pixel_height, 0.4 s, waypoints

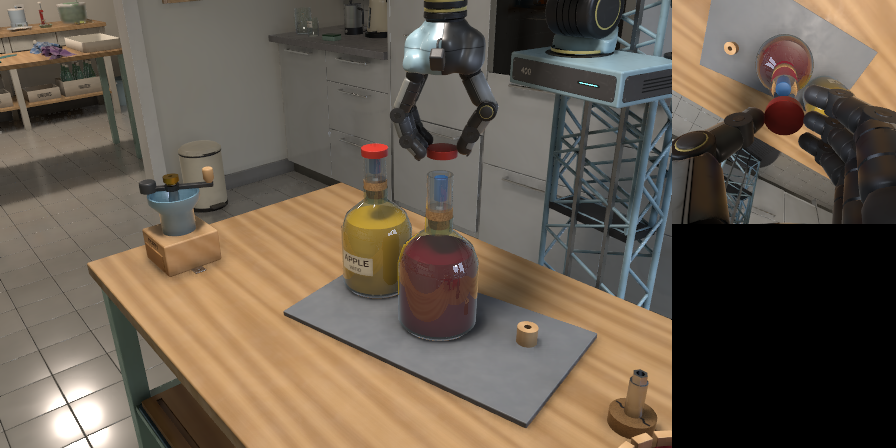R 149 277 898, 1 100 1, -95 0 31, 42, tips 0 -33 176, 30 29 178, 0 32 178, -30 30 178. Camera 600, -2 42 91, 100 5 0

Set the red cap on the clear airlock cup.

R442141320500500499485t500502499i500500500m500496499r500500500
